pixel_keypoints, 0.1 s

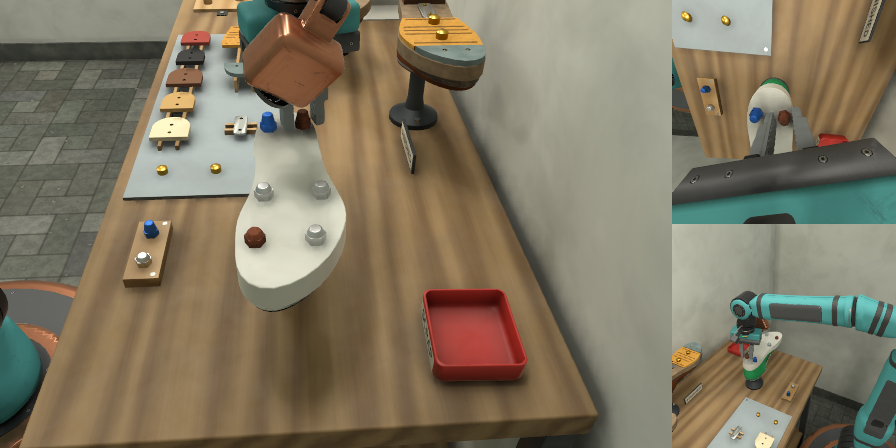R -37 -120 616, -1 75 66, 93 -24 28, 24. Camera 1263, 1 -75 -66

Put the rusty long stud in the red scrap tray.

R462170500447330517484340482
